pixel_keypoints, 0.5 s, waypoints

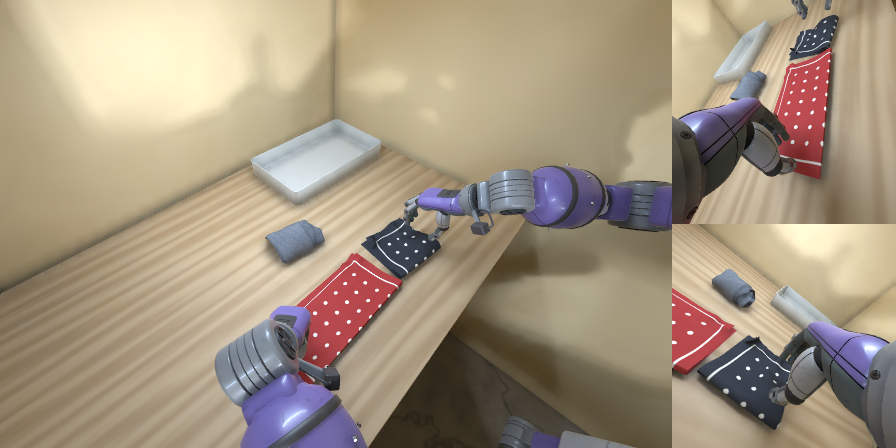R 200 9 718, -12 61 78, -73 -59 35, 50, tips 15 15 124, 21 79 125, 4 79 125, -13 80 122. L -67 227 541, -3 74 67, -8 66 -74, 30, tips 15 -24 125, 21 -69 125, 4 -70 125, -12 -70 121. Base. Camera 596, 2 -69 -72

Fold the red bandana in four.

R603452500596519498570491502t500500500i500500500m500500500r500500500 L458641546460711542464676533t500500500i500500500m500500500r500500500 B500500500
